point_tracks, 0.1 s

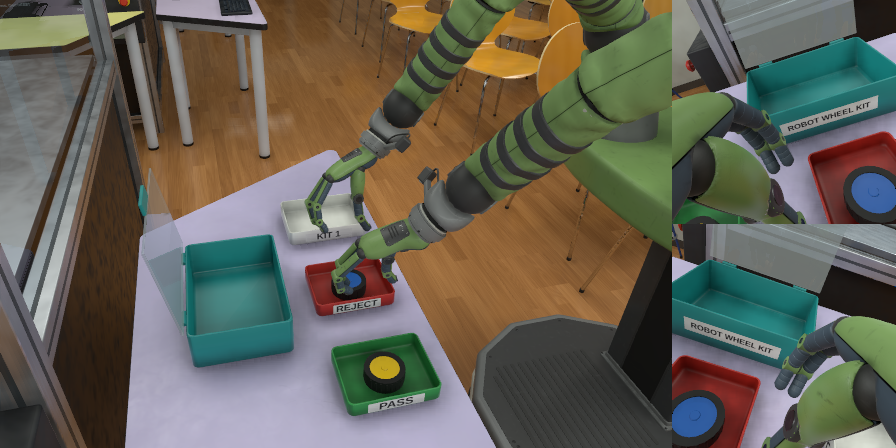R 19 1 1093, -3 95 32, -98 3 -18, 70, tips 15 -2 145, 23 83 144, 6 83 144. L 60 97 955, -15 66 74, 95 -12 30, 69, tips 15 1 145, 23 -83 144, 6 -83 144. Camera 717, 0 -82 -57
0: (346.5, 163.8, 1.054)
1: (366.8, 222.8, 1.101)
2: (321.8, 224.4, 1.085)
3: (0.015, -0.002, 0.145)
4: (0.023, 0.083, 0.144)
5: (0.006, 0.083, 0.144)
10: (384.9, 234.4, 0.866)
11: (393.6, 275.5, 0.968)
12: (345.6, 283.4, 0.942)
13: (0.015, 0.001, 0.145)
14: (0.023, -0.083, 0.144)
15: (0.006, -0.083, 0.144)

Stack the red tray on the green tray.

0: (346.5, 167.1, 1.057)
1: (366.8, 225.8, 1.104)
2: (322.0, 227.4, 1.088)
10: (384.8, 237.8, 0.871)
11: (393.6, 278.4, 0.973)
12: (345.6, 286.3, 0.946)
13: (0.015, 0.001, 0.144)
